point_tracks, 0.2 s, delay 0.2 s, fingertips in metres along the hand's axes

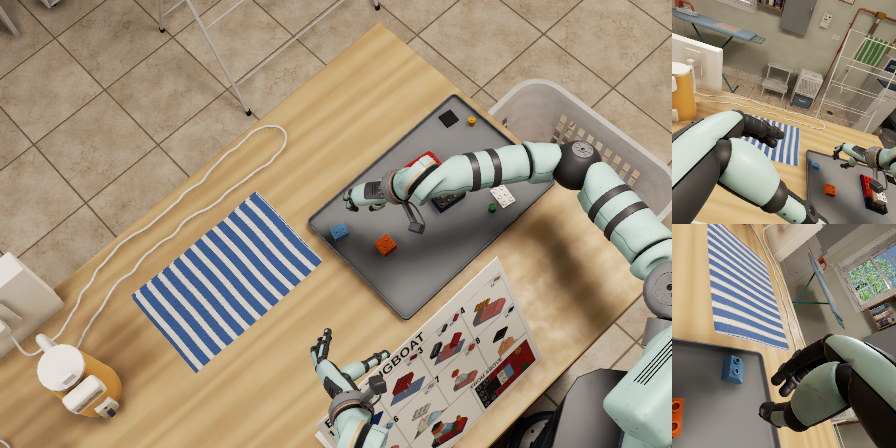R 55 -34 1755, -3 23 97, -99 -10 -1, 18, tips 13 23 104, 18 54 105, 3 52 106. L 29 189 1377, 46 -48 74, 89 25 -39, 81, tips 13 10 103, 18 -89 104, 3 -90 105. Base. Camera 1701, -8 -39 -92
0: (366.5, 189.4, 1.639)
1: (372.1, 206.7, 1.755)
2: (353.2, 204.8, 1.755)
3 thumb: (0.013, 0.023, 0.104)
4 index: (0.018, 0.054, 0.105)
5 middle: (0.003, 0.052, 0.106)
10: (316.9, 392.8, 1.287)
11: (383.3, 354.6, 1.357)
12: (325.4, 334.8, 1.396)
13 thumb: (0.013, 0.010, 0.103)
14 index: (0.018, -0.089, 0.104)
15 middle: (0.003, -0.090, 0.105)
base: (0.000, 0.000, 0.000)

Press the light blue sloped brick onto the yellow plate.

0: (333.4, 197.3, 1.665)
1: (343.9, 223.3, 1.773)
2: (332.0, 220.2, 1.778)
3 thumb: (0.013, 0.030, 0.105)
4 index: (0.018, 0.046, 0.105)
5 middle: (0.003, 0.047, 0.105)
10: (316.4, 393.5, 1.287)
11: (382.9, 355.2, 1.357)
12: (324.9, 335.3, 1.396)
15 middle: (0.003, -0.089, 0.105)
